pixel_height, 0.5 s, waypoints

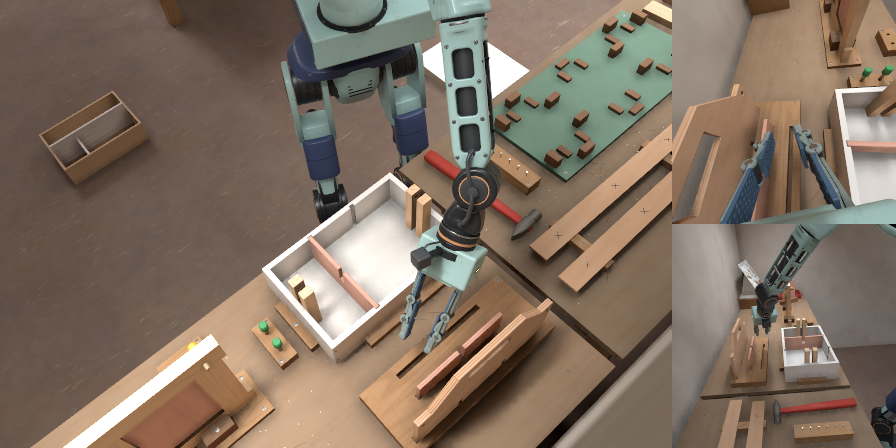R 46 956 371, -33 79 -51, -82 3 57, 35. Base. Camera 1092, -9 84 53, 99 10 0

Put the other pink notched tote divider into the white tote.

R447346117489532503500 B500500500
